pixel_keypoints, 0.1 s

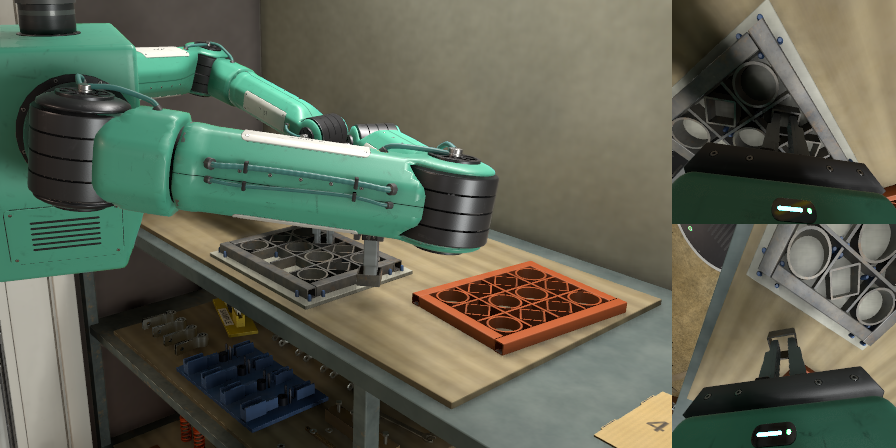R 57 77 1273, -2 94 33, 15 -32 93, 12. L -24 32 1503, 0 94 33, 100 3 -8, 13. Base. Camera 1422, 1 -94 -33

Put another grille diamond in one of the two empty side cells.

R536464500532576498534562502 L486435500494525500480524500 B500500500
